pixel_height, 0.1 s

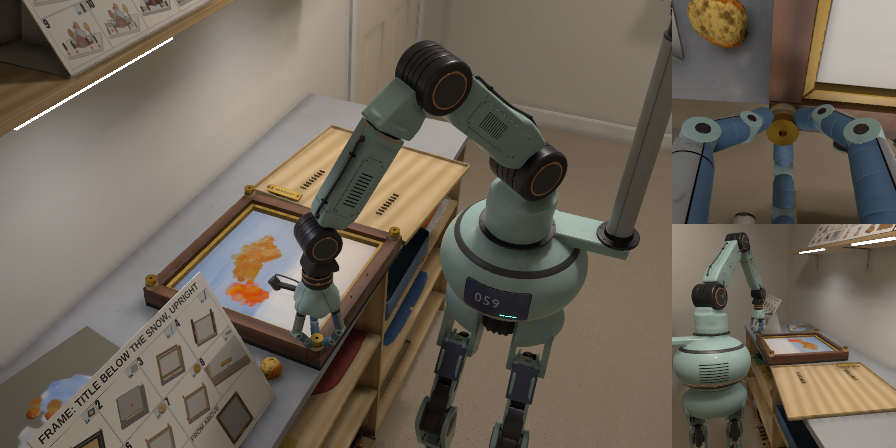R -27 1035 1040, -1 100 -1, 77 2 63, 21, tips 0 -18 146, 15 9 146, -17 9 146. Base. Camera 1110, 1 59 81, 100 -1 0

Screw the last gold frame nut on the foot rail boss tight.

R316336076500500500503t500498500i502501500m498501500 B500500500
